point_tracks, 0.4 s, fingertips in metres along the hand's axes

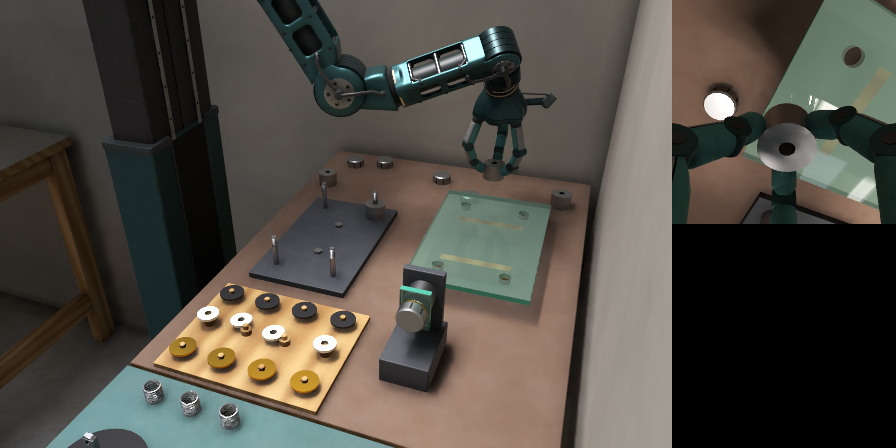R 304 -115 1164, 4 86 50, -42 47 -77, 32, tips 0 -23 152, 22 13 152, -21 12 152. Base. Camera 619, -3 -86 -51
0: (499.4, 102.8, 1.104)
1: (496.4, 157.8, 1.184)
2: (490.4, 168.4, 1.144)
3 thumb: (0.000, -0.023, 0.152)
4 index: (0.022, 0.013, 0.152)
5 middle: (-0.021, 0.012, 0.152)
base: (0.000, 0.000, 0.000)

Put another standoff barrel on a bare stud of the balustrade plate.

0: (463.3, 98.0, 1.046)
1: (462.6, 158.2, 1.119)
2: (454.0, 165.4, 1.093)
3 thumb: (0.000, -0.006, 0.144)
4 index: (0.001, 0.001, 0.141)
5 middle: (-0.001, 0.001, 0.142)
